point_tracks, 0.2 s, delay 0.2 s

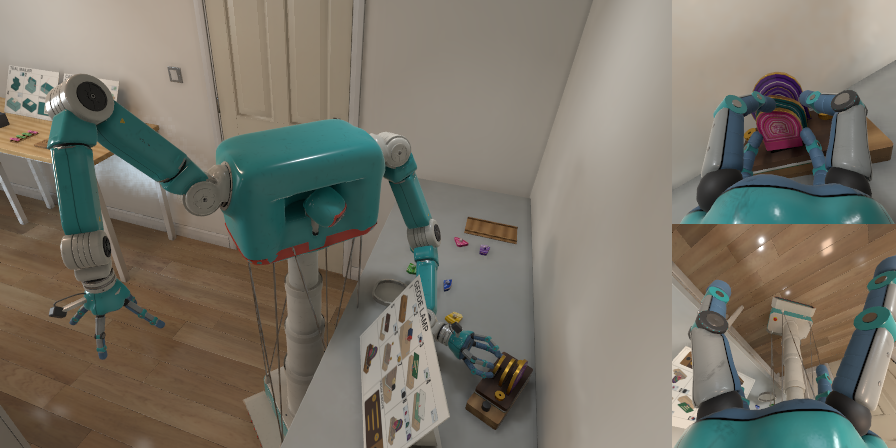R -472 223 940, -1 82 58, 4 -58 82, 126, tips 0 -73 123, 96 0 109, 0 72 123, -95 0 110. L 425 369 1158, 74 36 -58, -63 4 -78, 65, tips 0 31 121, 21 0 120, 0 -48 123, -38 0 123. Base. Camera 1058, 2 -82 -57
0: (101.0, 285.0, 0.871)
1: (101.9, 353.1, 0.880)
2: (132.1, 301.2, 0.999)
3: (0.000, -0.073, 0.123)
4: (0.096, 0.000, 0.109)
5: (0.000, 0.072, 0.123)
6: (-0.095, 0.000, 0.110)
10: (453.3, 337.8, 1.227)
11: (487.6, 365.4, 1.125)
12: (498.6, 356.1, 1.191)
13: (0.000, 0.031, 0.121)
14: (0.021, 0.000, 0.120)
15: (0.000, -0.048, 0.123)
16: (-0.038, 0.000, 0.123)
base: (0.000, 0.000, 0.000)

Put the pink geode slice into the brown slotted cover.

4: (0.097, 0.000, 0.109)
5: (0.000, 0.073, 0.123)
6: (-0.097, 0.000, 0.108)
10: (453.8, 338.8, 1.228)
11: (489.1, 365.7, 1.131)
12: (498.2, 357.9, 1.186)
15: (0.000, -0.028, 0.121)
16: (-0.026, 0.000, 0.120)
